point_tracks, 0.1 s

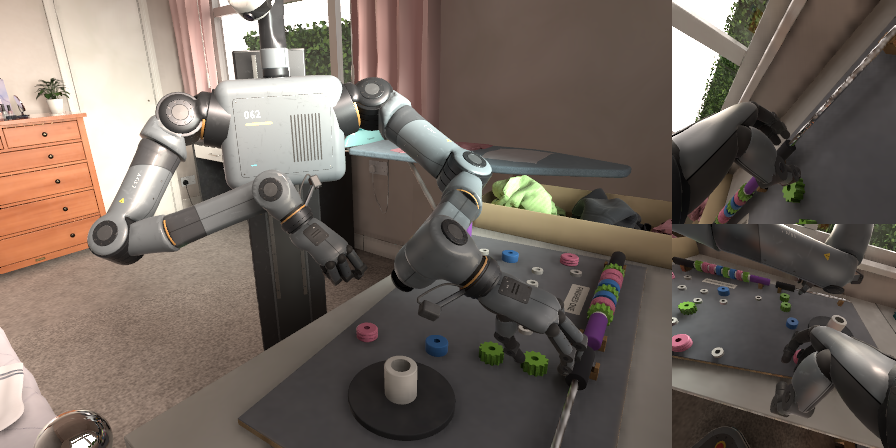R 16 102 865, 28 74 61, 65 32 -69, 17, tips 17 24 107, 26 69 109, 6 44 75, -13 40 67. L 297 194 627, 40 81 44, -77 3 64, 44, tips 17 -16 124, 26 -76 125, 6 -77 125, -13 -40 67. Base. Camera 489, -5 -94 -34
0: (325.3, 230.1, 0.792)
1: (337.0, 270.2, 0.878)
2: (349.2, 277.6, 0.853)
3: (0.017, 0.024, 0.107)
4: (0.026, 0.069, 0.109)
5: (0.006, 0.044, 0.075)
6: (-0.013, 0.040, 0.067)
10: (522.8, 295.9, 0.575)
11: (516.9, 352.9, 0.648)
12: (564.6, 360.1, 0.607)
13: (0.017, -0.016, 0.124)
14: (0.026, -0.076, 0.125)
15: (0.006, -0.077, 0.125)
16: (-0.013, -0.040, 0.067)
base: (0.000, 0.000, 0.000)

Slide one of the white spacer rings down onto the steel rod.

0: (346.2, 228.9, 0.830)
1: (355.9, 267.2, 0.916)
2: (368.2, 274.0, 0.891)
6: (-0.013, 0.041, 0.067)
10: (523.0, 296.2, 0.574)
11: (517.0, 353.3, 0.648)
12: (564.7, 360.5, 0.607)
